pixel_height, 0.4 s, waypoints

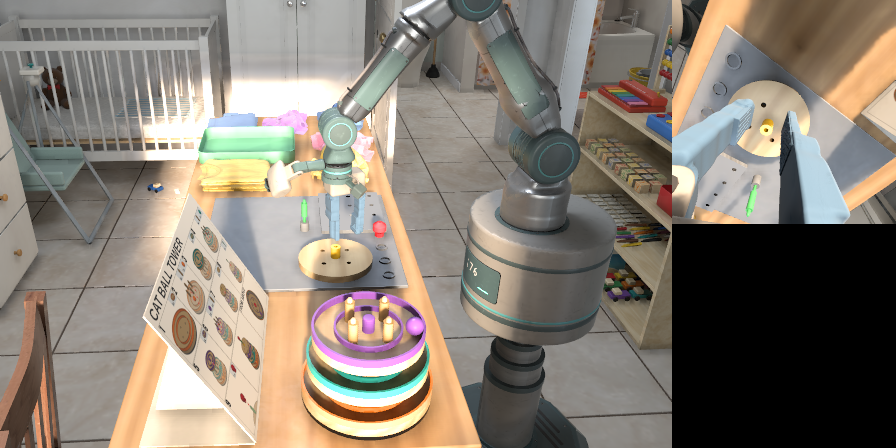R 10 700 1269, 1 100 -1, -92 1 -39, 38. Base. Camera 823, 0 47 88, 100 -1 0

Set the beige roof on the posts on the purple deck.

R330238079501492500500
